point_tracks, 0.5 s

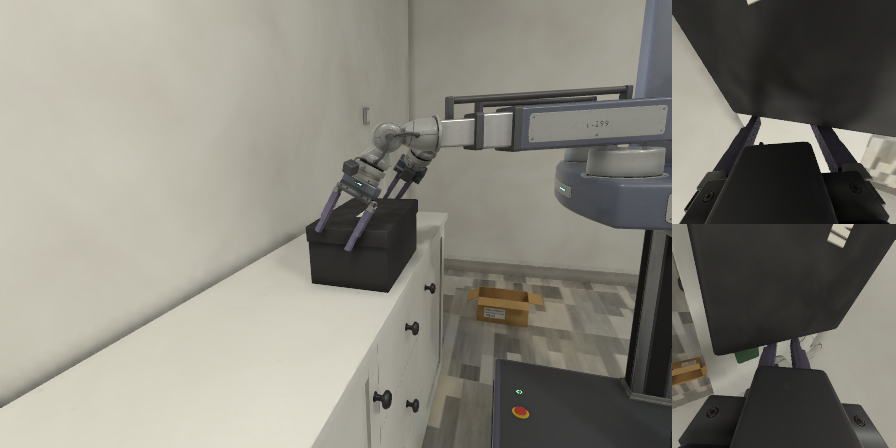R 163 -75 1095, -36 66 66, -85 -52 4, 19. L -3 27 813, -45 87 20, 80 49 -34, 70. Camera 357, -6 -97 -25
0: (409.9, 167.3, 1.016)
1: (395.4, 201.2, 1.095)
2: (384.1, 194.5, 1.096)
10: (359.1, 186.7, 0.790)
11: (350.3, 245.6, 0.798)
12: (317.7, 224.9, 0.829)

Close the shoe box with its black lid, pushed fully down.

0: (408.6, 168.1, 1.015)
1: (394.3, 202.4, 1.092)
2: (382.6, 195.3, 1.094)
10: (359.3, 187.1, 0.798)
11: (350.7, 245.4, 0.807)
12: (318.3, 225.0, 0.837)
